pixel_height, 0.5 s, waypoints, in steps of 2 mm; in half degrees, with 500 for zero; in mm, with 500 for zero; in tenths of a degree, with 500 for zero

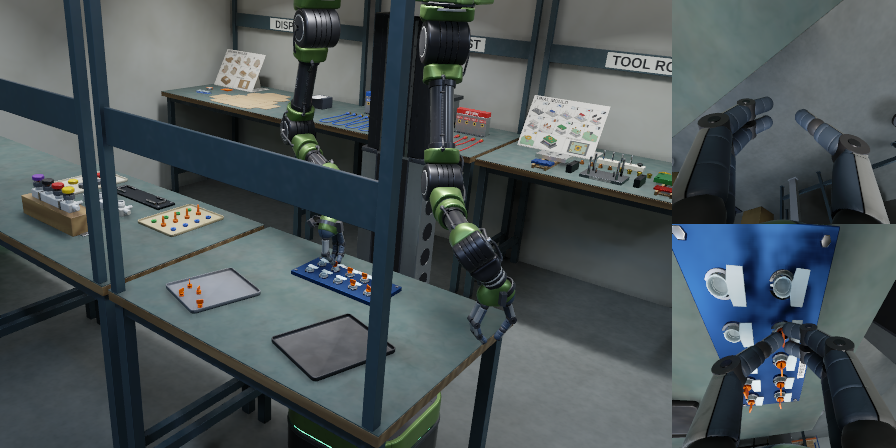R 30 856 1847, 17 99 2, 51 -10 85, 0, tips 0 -9 145, 12 7 146, -12 6 146. L 406 814 1359, 0 100 0, 98 0 20, 24, tips 0 21 145, 12 -20 147, -12 -20 146. Base. Camera 1727, 2 37 93, 100 -4 0

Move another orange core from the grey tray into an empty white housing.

R334260434508500512500t500505498i500497499m500497499 L489334456500500500499t500499500i500499500m500500500 B500500500
